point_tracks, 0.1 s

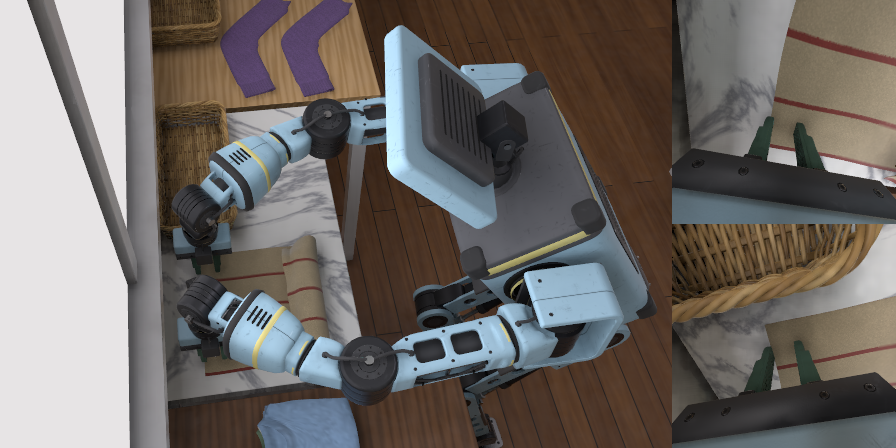R -271 90 1604, -4 58 82, 99 -11 13, 29. L -240 254 1491, -4 58 82, 99 -11 13, 29. Base. Camera 1389, 4 -57 -82
0: (200.5, 233.7, 1.506)
1: (194.9, 267.1, 1.601)
2: (218.2, 264.4, 1.607)
10: (207.1, 324.1, 1.393)
11: (225.4, 351.1, 1.494)
12: (200.3, 354.4, 1.488)
base: (0.000, 0.000, 0.000)

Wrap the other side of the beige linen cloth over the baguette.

0: (202.8, 234.5, 1.510)
1: (199.8, 267.5, 1.606)
2: (218.3, 265.3, 1.611)
10: (209.5, 324.7, 1.397)
11: (225.1, 351.9, 1.497)
12: (205.1, 354.5, 1.492)
